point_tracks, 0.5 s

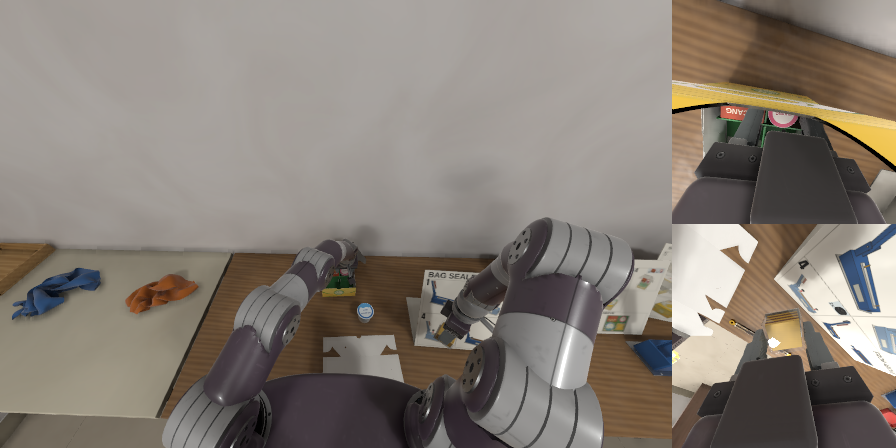R 336 319 670, 0 72 69, 65 -53 55, 53. L 38 199 994, 0 48 88, 100 -3 2, 53. Base. Camera 1673, 0 -72 -69
0: (463.3, 311.6, 0.587)
1: (442.6, 339.6, 0.649)
2: (451.7, 320.2, 0.690)
10: (344.8, 258.7, 0.889)
11: (351.9, 267.5, 0.995)
12: (335.4, 268.1, 0.993)
base: (0.000, 0.000, 0.000)

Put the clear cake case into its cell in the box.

0: (454.1, 308.6, 0.597)
1: (435.4, 336.1, 0.660)
2: (443.2, 317.8, 0.699)
10: (345.0, 257.2, 0.870)
11: (351.4, 266.4, 0.977)
12: (336.1, 266.9, 0.975)
